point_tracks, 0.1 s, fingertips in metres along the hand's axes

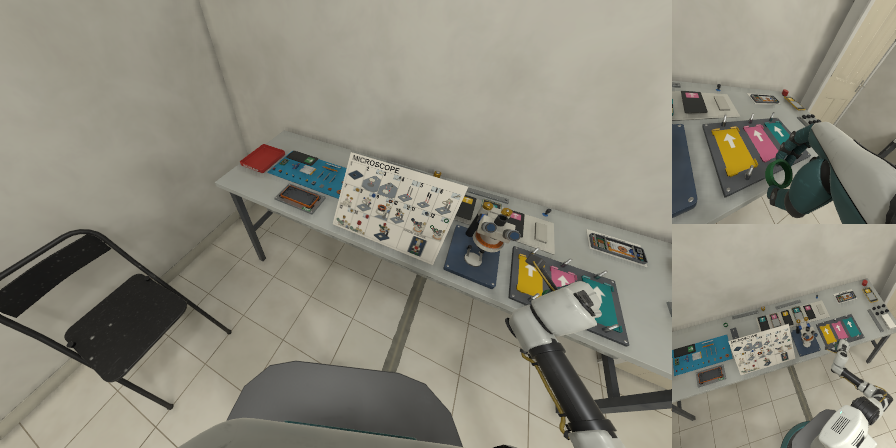R 566 188 637, 21 36 91, 94 -32 -9, 32, tips 15 23 124, 23 69 125, 6 69 125, -10 41 59, -21 41 53. Base. Camera 783, 0 -65 -76
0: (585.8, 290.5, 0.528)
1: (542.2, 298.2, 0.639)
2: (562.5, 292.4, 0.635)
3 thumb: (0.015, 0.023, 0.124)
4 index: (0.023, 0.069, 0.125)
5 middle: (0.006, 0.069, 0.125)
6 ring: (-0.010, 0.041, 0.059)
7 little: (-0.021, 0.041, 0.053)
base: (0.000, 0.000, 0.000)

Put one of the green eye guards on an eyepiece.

0: (578.8, 282.8, 0.525)
1: (540.1, 288.4, 0.638)
2: (554.7, 284.0, 0.633)
3 thumb: (0.015, 0.035, 0.122)
4 index: (0.022, 0.063, 0.124)
5 middle: (0.006, 0.064, 0.123)
